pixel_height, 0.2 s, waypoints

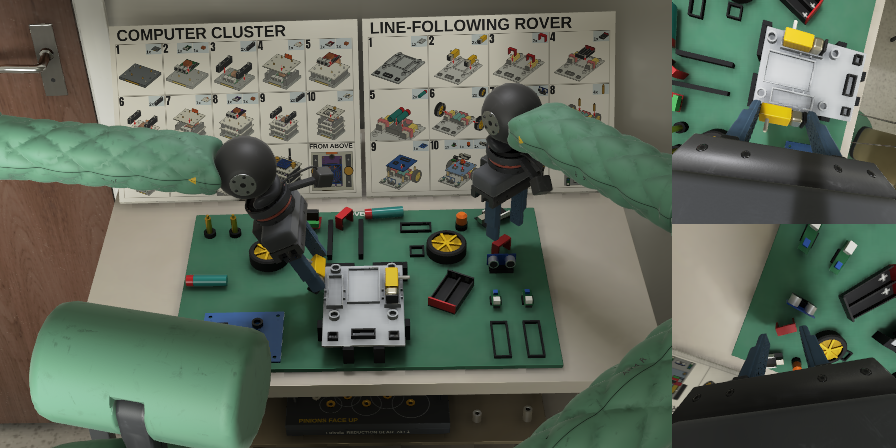R 215 1123 1350, 0 100 0, -77 0 -64, 43. L -79 1109 1248, 43 90 -1, -2 1 -100, 63. Camera 1190, -3 64 77, 100 4 0

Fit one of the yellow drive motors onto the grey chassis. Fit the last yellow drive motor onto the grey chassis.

R504223067 L322265088498500458490
